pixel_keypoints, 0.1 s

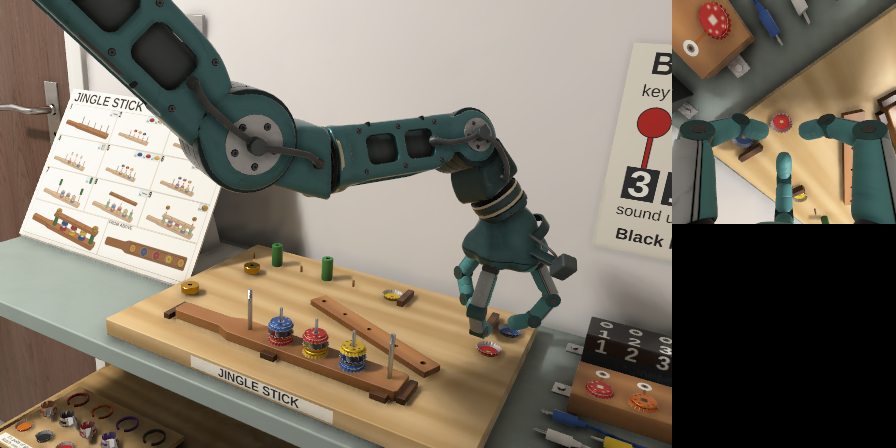R 195 130 731, -6 94 32, -100 -8 5, 38, tips 0 -28 136, 23 13 136, -23 14 136. Base. Camera 414, 5 -94 -33

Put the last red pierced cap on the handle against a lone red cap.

R667531506677666506628659506t500500500i500500500m500500500 B500500500
